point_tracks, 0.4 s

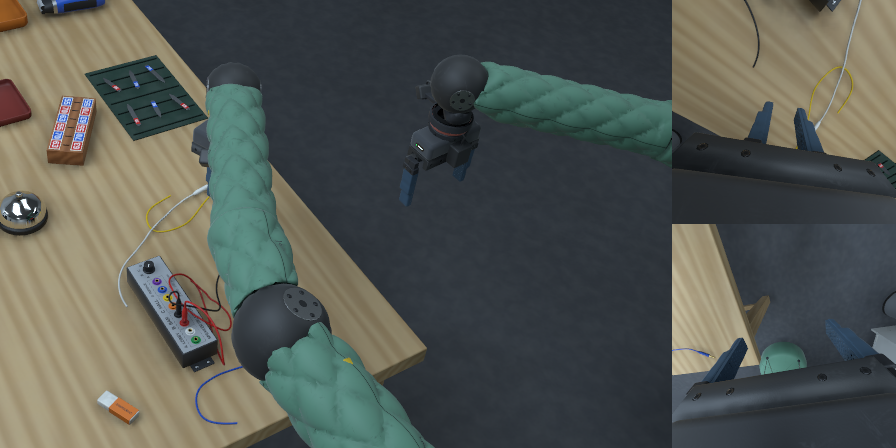R 162 -65 1593, -12 70 70, 79 -36 50, 110. L -192 -51 1621, -16 75 65, -84 -44 30, 31. Camera 1214, 12 -70 -70
0: (446.9, 128.1, 1.509)
1: (402.9, 197.4, 1.561)
2: (460.5, 170.7, 1.625)
10: (227.8, 135.6, 1.544)
11: (209.7, 186.1, 1.629)
12: (234.2, 199.2, 1.613)

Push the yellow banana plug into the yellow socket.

0: (446.7, 128.2, 1.509)
1: (402.8, 197.5, 1.561)
2: (460.4, 170.8, 1.625)
10: (222.4, 127.0, 1.578)
11: (213.1, 165.3, 1.683)
12: (240.7, 176.6, 1.671)
